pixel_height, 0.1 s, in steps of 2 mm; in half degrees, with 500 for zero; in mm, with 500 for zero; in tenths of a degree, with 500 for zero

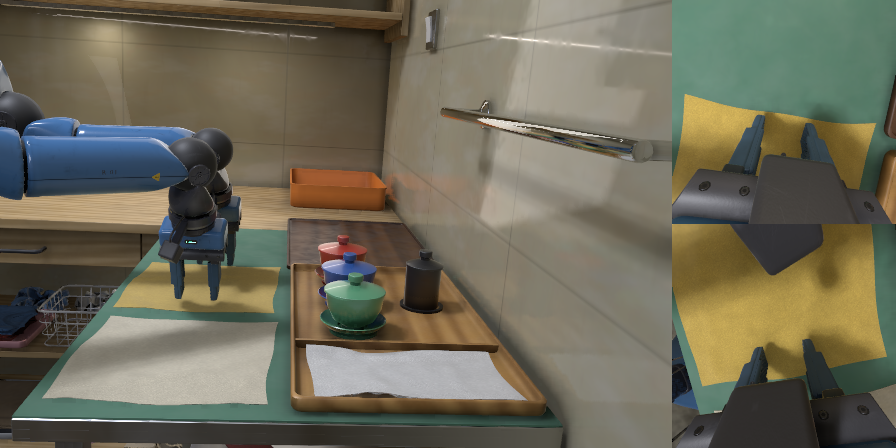R -202 333 965, -2 94 34, 100 1 4, 45. L -210 334 1164, -1 94 34, 100 0 3, 46. Base. Camera 1159, 1 22 98, 100 -6 0

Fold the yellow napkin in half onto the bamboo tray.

R195293409500500500500 L214259409500500500500 B500500500
